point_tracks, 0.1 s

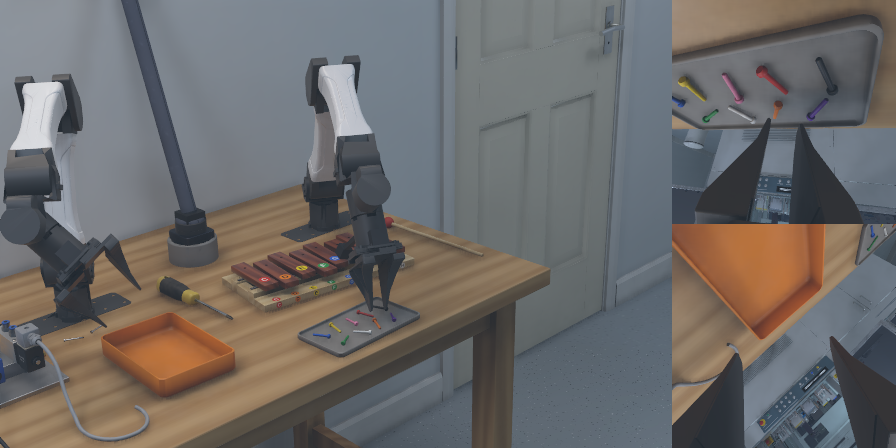R -341 125 1594, 75 66 4, 63 -72 28, 75. L 71 137 1753, 19 96 -19, 96 -14 25, 23. Camera 796, -4 -93 -36
0: (59.4, 251.7, 1.589)
1: (96.3, 325.4, 1.581)
2: (138.1, 280.1, 1.607)
10: (362.8, 235.3, 1.776)
11: (388.0, 300.6, 1.758)
12: (364.3, 304.5, 1.747)

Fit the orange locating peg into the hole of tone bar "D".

10: (357.9, 238.9, 1.781)
11: (383.2, 303.9, 1.763)
12: (359.5, 307.8, 1.752)
